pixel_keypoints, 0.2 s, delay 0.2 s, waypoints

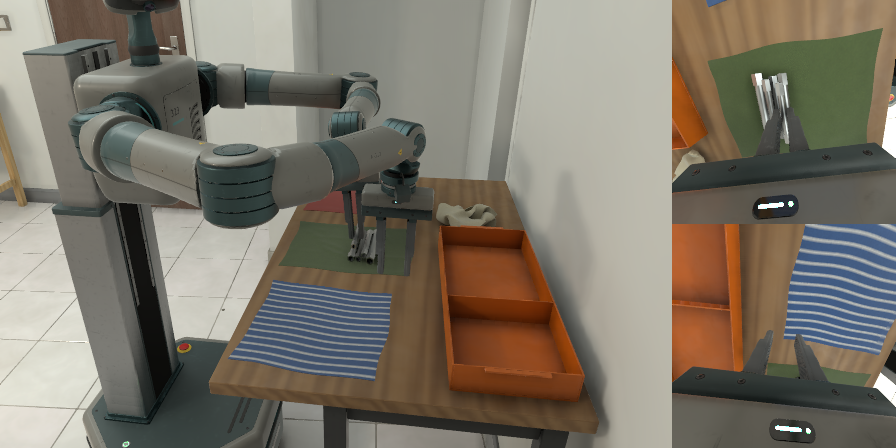R 115 85 1027, 0 89 45, -98 -8 16, 40. L 50 20 1256, 10 90 43, -98 1 19, 12. Base. Camera 625, -1 -89 -45

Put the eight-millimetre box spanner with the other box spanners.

R560481500 L515445502513514503528513501 B500500500
